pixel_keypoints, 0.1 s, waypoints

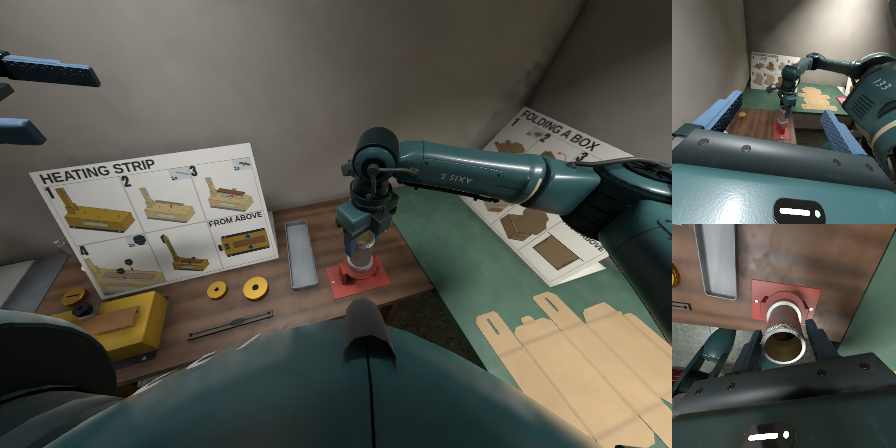R 56 40 478, -1 67 74, 80 -44 41, 58. L -288 -128 230, 97 -4 26, 19 79 -58, 110. Base. Head 6 48. Camera 524, 0 -67 -74

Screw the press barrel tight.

R532464501514544490534510511 L098295502 B500500500 E500498
